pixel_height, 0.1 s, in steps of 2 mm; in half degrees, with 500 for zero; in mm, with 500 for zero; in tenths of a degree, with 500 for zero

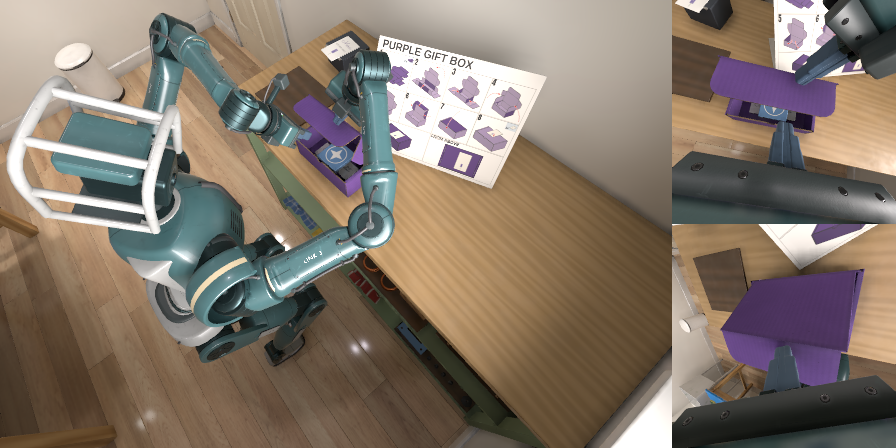R -63 640 617, -39 88 27, 67 47 -58, 0. L -145 633 569, 45 81 38, 65 0 -76, 0. Base. Camera 1698, -10 89 45, 99 11 0

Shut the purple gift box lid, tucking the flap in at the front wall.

R338117529500500500501 L304133533500500500501 B500500500
